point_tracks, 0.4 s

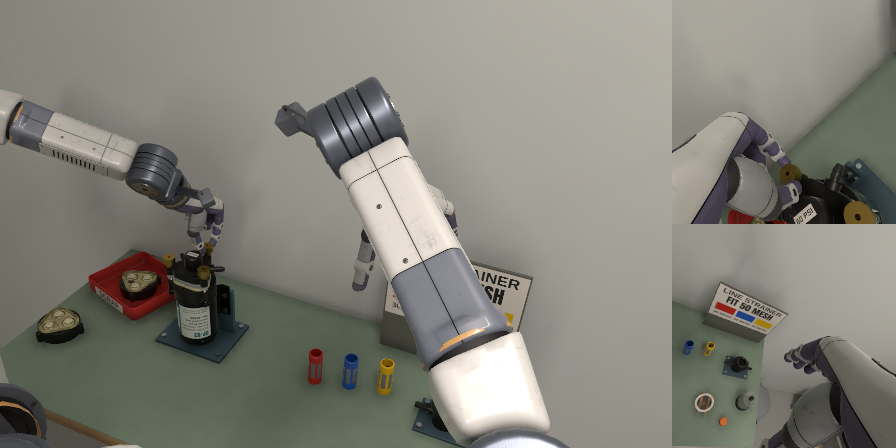R 66 41 717, -6 85 52, 67 -35 66, 96, tips 15 -12 123, 21 106 124, 4 106 125, -13 107 122, -28 104 102. L -251 40 1199, -7 85 51, -52 41 -75, 7, tips 16 -32 124, 15 -63 125, 6 -45 63, -10 -43 56, -22 -42 51. Camera 875, 6 -85 -52
0: (404.0, 165.0, 0.655)
1: (359.9, 279.2, 0.679)
2: (420.8, 240.1, 0.755)
3: (0.015, -0.012, 0.123)
4: (0.021, 0.106, 0.124)
5: (0.004, 0.106, 0.125)
6: (-0.013, 0.107, 0.122)
7: (-0.028, 0.104, 0.102)
10: (203.1, 189.1, 1.137)
11: (201.0, 246.8, 1.189)
12: (210.4, 240.8, 1.209)
13: (0.016, -0.032, 0.124)
14: (0.015, -0.063, 0.125)
15: (0.006, -0.045, 0.063)
16: (-0.010, -0.043, 0.056)
17: (-0.022, -0.042, 0.051)

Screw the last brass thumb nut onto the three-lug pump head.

0: (404.8, 165.4, 0.655)
1: (360.6, 279.6, 0.678)
2: (421.5, 240.5, 0.755)
10: (203.5, 189.2, 1.137)
11: (201.2, 244.8, 1.195)
12: (211.4, 243.0, 1.202)
13: (0.018, -0.051, 0.117)
14: (0.019, -0.043, 0.118)
15: (0.006, -0.044, 0.063)
16: (-0.011, -0.044, 0.056)
17: (-0.021, -0.041, 0.052)
